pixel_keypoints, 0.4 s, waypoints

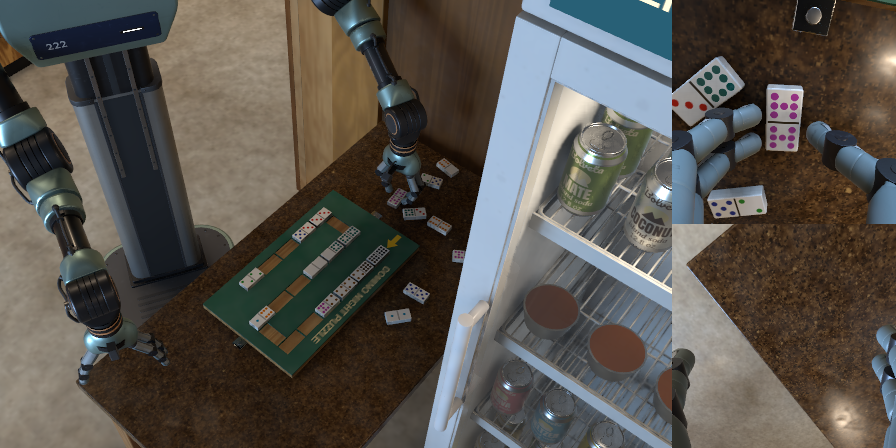R -392 263 1442, 0 63 78, 95 -25 20, 126, tips 0 -75 146, 12 74 147, -12 74 147. L 146 -75 1822, 0 62 78, -83 -44 35, 32, tips 0 25 145, 12 -24 146, -12 -24 146. Base. Camera 1398, 0 -63 -78

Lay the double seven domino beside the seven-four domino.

R274660500i500500500m500500500 L565401502554448501569459503t500494500i500507500m500506500 B500500500
